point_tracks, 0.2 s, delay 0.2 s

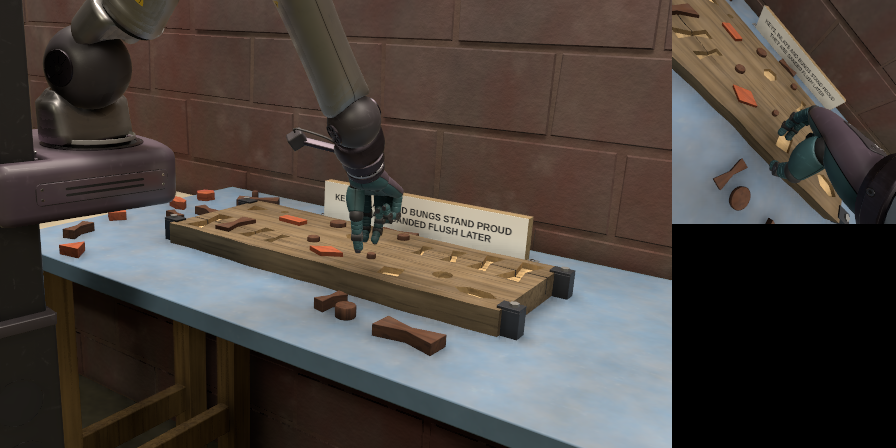R 46 25 1187, -3 96 27, 37 -24 90, 42, tips 15 18 125, 23 75 126, 6 75 126, -10 41 66, -22 40 59. Base. Camera 444, 3 -96 -27
0: (366.5, 165.9, 1.155)
1: (357.0, 243.1, 1.159)
2: (369.5, 233.4, 1.215)
3: (0.015, 0.018, 0.125)
4: (0.023, 0.075, 0.126)
5: (0.006, 0.075, 0.126)
6: (-0.010, 0.041, 0.066)
7: (-0.022, 0.040, 0.059)
base: (0.000, 0.000, 0.000)

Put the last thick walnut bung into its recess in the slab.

0: (348.0, 210.0, 1.098)
1: (337.8, 291.0, 1.102)
2: (351.8, 278.7, 1.158)
4: (0.023, 0.075, 0.125)
7: (-0.021, 0.039, 0.058)
